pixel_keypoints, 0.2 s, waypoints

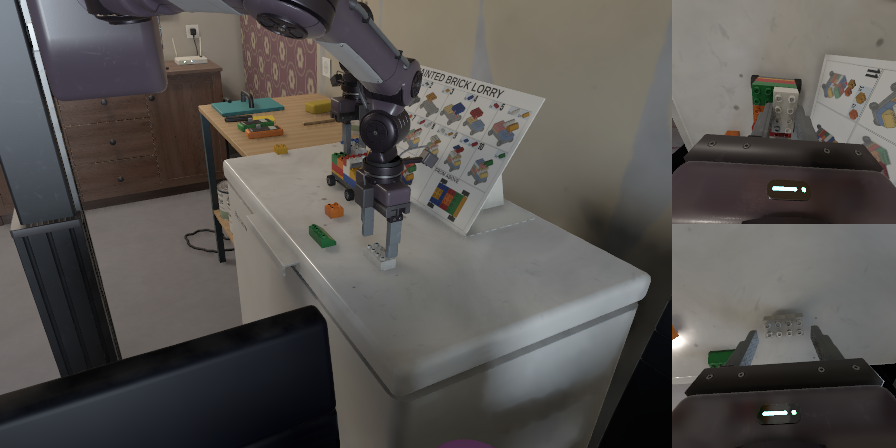R 78 28 876, 0 88 47, 43 42 -80, 76. L 46 -187 1178, 0 89 46, 90 -20 39, 30. Base. Camera 475, 0 -89 -46

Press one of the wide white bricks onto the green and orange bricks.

R546430501530505501557540501 L519318505525390503511393507 B500500500
